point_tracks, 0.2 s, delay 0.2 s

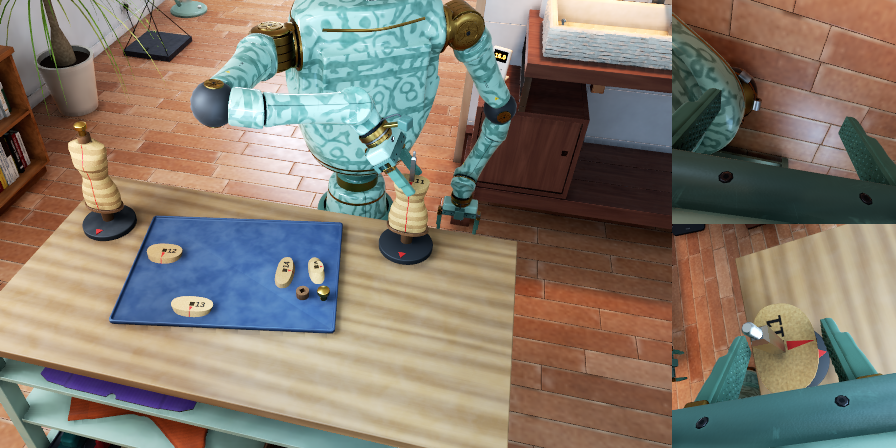R 168 -96 1376, 61 71 36, -29 62 -73, 66. L 411 17 2137, 0 76 65, 98 14 -16, 110. Base. Camera 1862, 0 -76 -65
0: (379.2, 138.3, 1.333)
1: (415.1, 168.5, 1.407)
2: (407.1, 190.7, 1.344)
10: (459.8, 200.6, 2.059)
11: (474.4, 230.8, 2.127)
12: (436.2, 225.4, 2.148)
base: (0.000, 0.000, 0.000)

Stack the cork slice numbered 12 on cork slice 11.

0: (355.7, 125.7, 1.319)
1: (392.5, 158.7, 1.392)
2: (381.3, 180.3, 1.330)
10: (459.9, 200.6, 2.059)
11: (474.5, 230.8, 2.127)
12: (436.2, 225.4, 2.148)
